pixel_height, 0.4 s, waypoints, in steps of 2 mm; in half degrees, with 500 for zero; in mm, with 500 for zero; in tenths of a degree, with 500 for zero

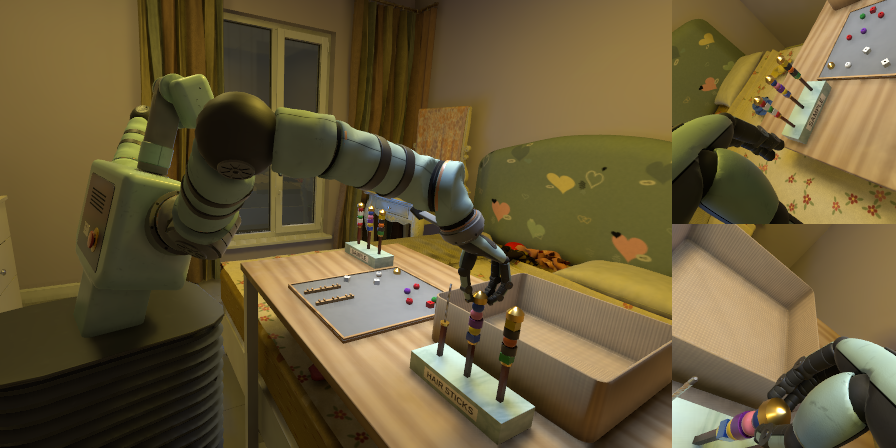R 245 238 540, -1 100 -1, 99 1 11, 18, tips 12 23 104, 18 54 105, 3 55 105. L -239 131 1264, 0 100 0, -100 0 -4, 81, tips 13 10 103, 18 -89 104, 3 -90 105. Base. Camera 1209, 1 23 97, 100 -5 0

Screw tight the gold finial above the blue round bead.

R479294486499603499485t502514496i499490497m500497499 L265172539 B500500500
